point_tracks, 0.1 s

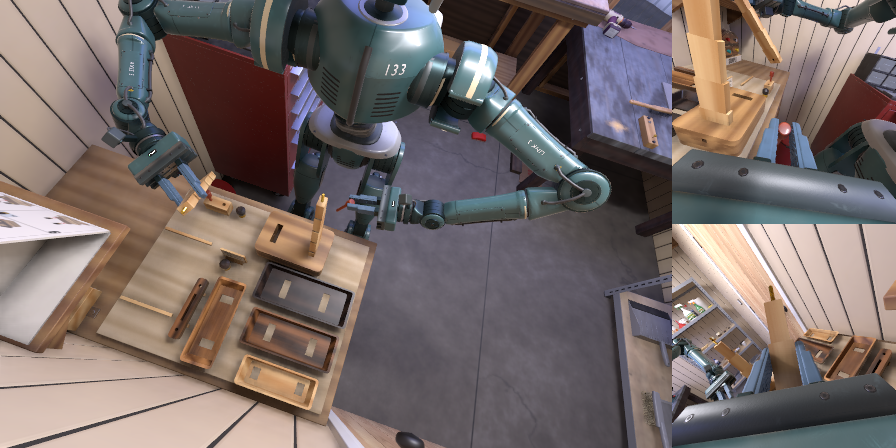R -278 -49 585, 62 78 -10, -78 62 -3, 31. L 45 -57 812, -97 -16 18, 23 -87 44, 16. Base. Camera 828, 12 -42 -90
0: (155.6, 150.8, 0.598)
1: (201.1, 189.3, 0.586)
2: (179.9, 205.9, 0.584)
10: (396.9, 208.5, 0.790)
11: (353.1, 196.0, 0.820)
12: (350.3, 207.5, 0.804)
base: (0.000, 0.000, 0.000)

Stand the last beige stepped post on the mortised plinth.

0: (166.5, 150.7, 0.595)
1: (208.7, 187.1, 0.571)
2: (200.7, 194.7, 0.570)
10: (396.9, 208.5, 0.790)
11: (352.5, 198.6, 0.816)
12: (351.0, 204.9, 0.808)
